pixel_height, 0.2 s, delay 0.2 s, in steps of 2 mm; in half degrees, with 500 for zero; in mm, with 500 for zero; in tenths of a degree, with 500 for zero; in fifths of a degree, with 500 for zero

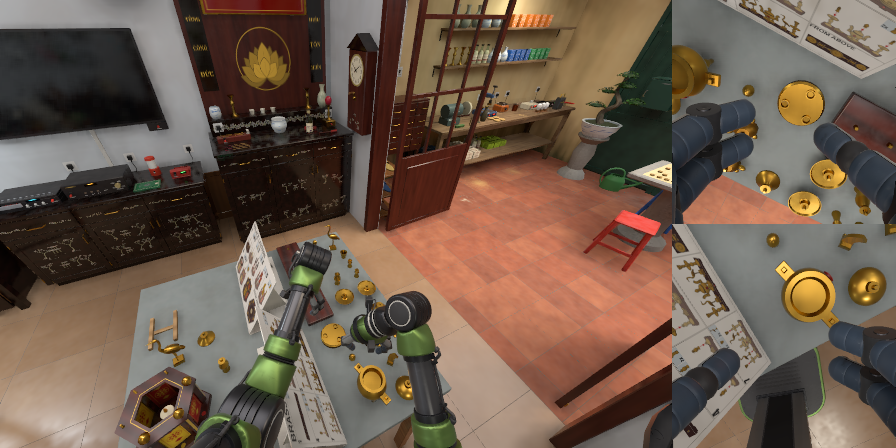R 80 694 355, 0 99 17, 100 0 2, 53, tips 0 -36 145, 12 35 146, -12 34 146. L -84 710 496, 11 99 -9, -72 14 68, 35, tips 0 27 146, 12 -25 146, -12 -26 146. Base. Head -6 38. Camera 1841, 0 61 79, 100 0 0

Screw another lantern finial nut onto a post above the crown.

R365344573500500500501i500500500m500500500 L309303565500500500501t500500500i500500500m500500500 B572407502
